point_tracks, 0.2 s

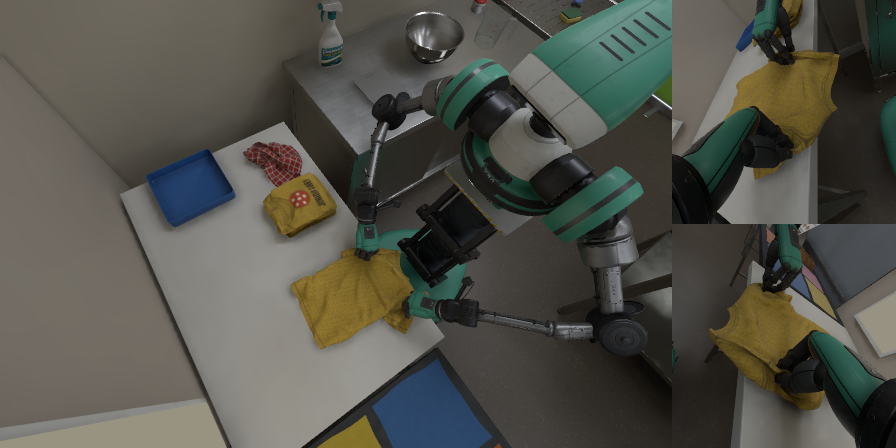R 111 105 1149, -10 56 82, 15 83 -54, 0, tips 14 39 125, 22 51 126, 4 51 127, -13 47 122, -28 49 109. L 252 273 1082, -12 46 88, 89 45 -11, 0, tips 13 -40 125, 21 -51 126, 2 -49 125, -12 -47 122, -27 -49 110. Base. Camera 1916, 5 -43 -90
0: (373.3, 234.8, 1.050)
1: (366.2, 250.4, 1.154)
2: (367.3, 255.4, 1.144)
3: (0.014, 0.039, 0.125)
4: (0.022, 0.051, 0.126)
5: (0.004, 0.051, 0.127)
6: (-0.013, 0.047, 0.122)
7: (-0.028, 0.049, 0.109)
10: (424.2, 296.1, 0.976)
11: (413.9, 307.1, 1.081)
12: (408.4, 304.2, 1.083)
13: (0.013, -0.040, 0.125)
14: (0.021, -0.051, 0.126)
15: (0.002, -0.049, 0.125)
16: (-0.012, -0.047, 0.122)
17: (-0.027, -0.049, 0.110)
base: (0.000, 0.000, 0.000)

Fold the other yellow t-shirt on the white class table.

0: (372.9, 234.6, 1.052)
1: (365.8, 250.1, 1.157)
2: (366.9, 255.1, 1.146)
3: (0.019, 0.075, 0.107)
4: (0.019, 0.029, 0.116)
5: (0.004, 0.040, 0.120)
6: (-0.013, 0.048, 0.122)
10: (424.1, 296.1, 0.977)
11: (413.8, 307.0, 1.082)
12: (408.3, 304.1, 1.084)
13: (0.019, -0.077, 0.107)
14: (0.019, -0.030, 0.116)
15: (0.005, -0.040, 0.120)
17: (-0.028, -0.049, 0.110)
